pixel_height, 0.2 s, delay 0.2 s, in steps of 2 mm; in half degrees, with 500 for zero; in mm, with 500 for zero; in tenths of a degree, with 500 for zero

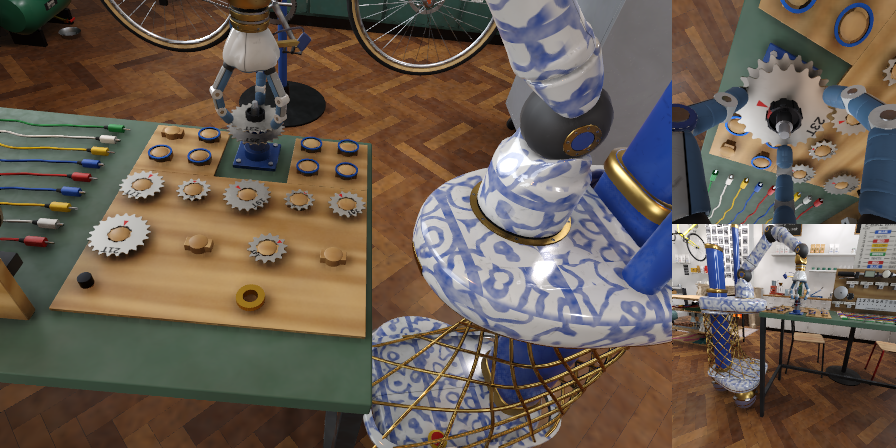R -110 439 707, 0 100 -1, -10 -1 -100, 77, tips 0 -45 146, 41 24 147, -40 24 147. Base. Camera 1401, 5 71 70, 100 -8 0

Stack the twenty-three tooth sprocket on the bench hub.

R254115476500500500485t500511498i487492498m511493498 B500500500
